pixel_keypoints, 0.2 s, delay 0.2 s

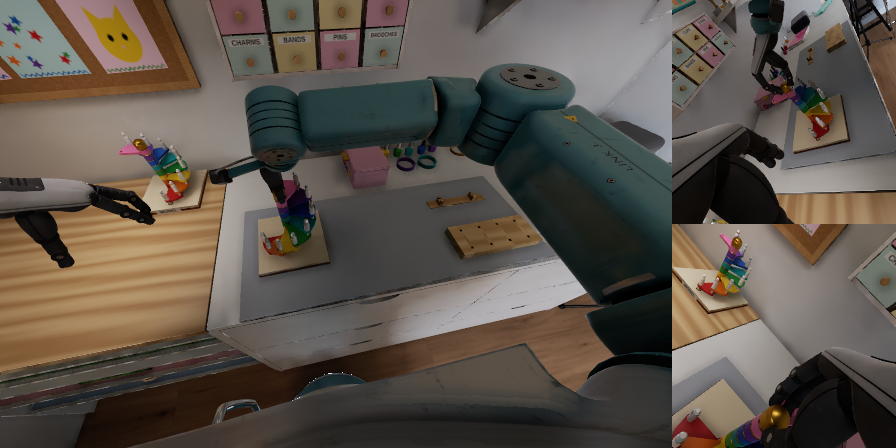R -122 -67 485, 0 62 78, -34 -73 58, 19, tips 14 28 124, 24 62 125, 7 62 125. L -371 22 372, 0 61 79, -68 58 -45, 96, tips 15 12 123, 21 -106 124, 4 -106 125. Base. Head -12 52. Camera 537, 0 -62 -79

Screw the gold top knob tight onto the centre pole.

R428375498438457509446447489t503512497i499493498m500494498 L196435500 B500500500 E500500
